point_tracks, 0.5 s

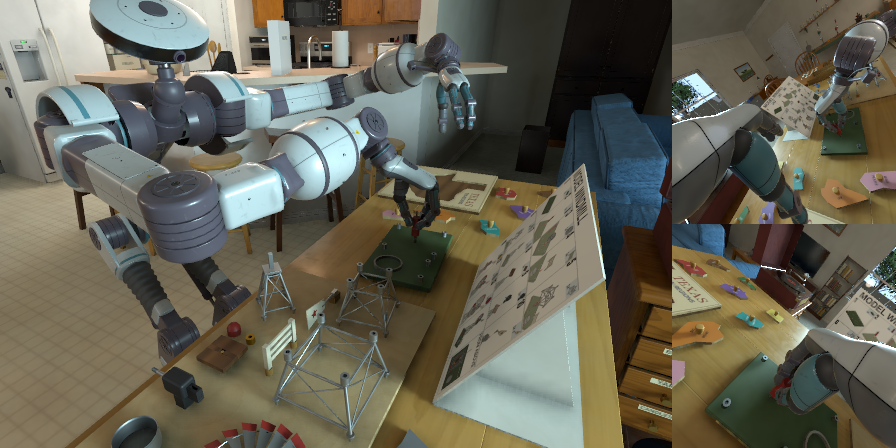R 195 -10 957, 7 91 42, 96 5 -27, 4, tips 21 44 153, 34 67 154, 9 69 154. L 323 -276 1090, 5 99 16, -12 -15 98, 119, tips 21 14 152, 30 -130 154, 6 -130 154. Camera 491, -2 -90 -44
0: (415.5, 171.7, 0.907)
1: (409.8, 218.7, 0.960)
2: (419.8, 219.1, 0.954)
3: (0.021, 0.044, 0.153)
4: (0.034, 0.067, 0.154)
5: (0.009, 0.069, 0.154)
10: (451.0, 78.7, 1.071)
11: (441.4, 126.1, 1.158)
12: (462.2, 121.3, 1.022)
13: (0.021, 0.014, 0.152)
14: (0.030, -0.130, 0.154)
15: (0.006, -0.130, 0.154)

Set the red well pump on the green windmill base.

0: (415.1, 174.1, 0.912)
1: (410.6, 221.2, 0.963)
2: (418.9, 221.5, 0.957)
3: (0.022, 0.051, 0.151)
4: (0.033, 0.063, 0.153)
5: (0.008, 0.066, 0.153)
10: (450.9, 78.7, 1.071)
11: (441.4, 126.1, 1.158)
12: (462.1, 121.3, 1.022)
